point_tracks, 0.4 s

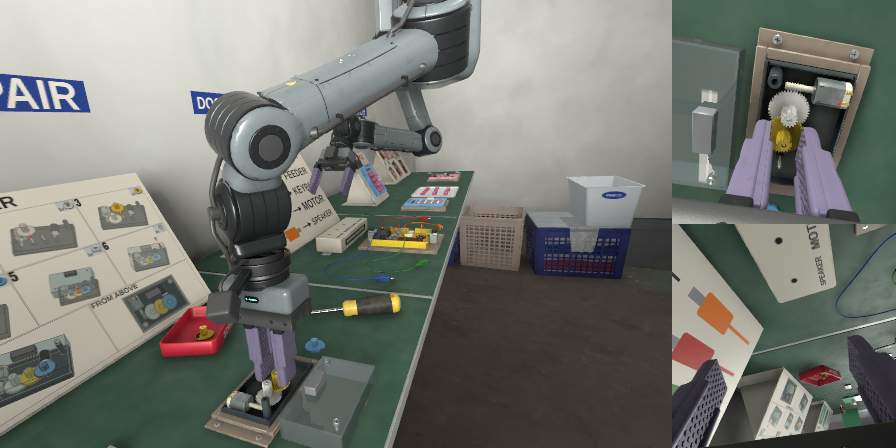R -23 -97 1001, -27 92 -30, 84 7 -53, 94. L -76 181 445, 8 96 25, -92 -3 40, 22. Base. Camera 320, -7 -96 -25
0: (338.1, 151.9, 1.037)
1: (310.4, 188.1, 1.032)
2: (344.2, 188.9, 0.971)
10: (262.2, 279.0, 0.415)
11: (260.5, 364.8, 0.454)
12: (288.8, 371.3, 0.437)
base: (0.000, 0.000, 0.000)

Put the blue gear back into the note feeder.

0: (338.1, 151.9, 1.037)
1: (310.4, 188.1, 1.032)
2: (344.2, 189.0, 0.971)
10: (263.4, 253.0, 0.415)
11: (258.3, 340.3, 0.456)
12: (293.4, 347.3, 0.436)
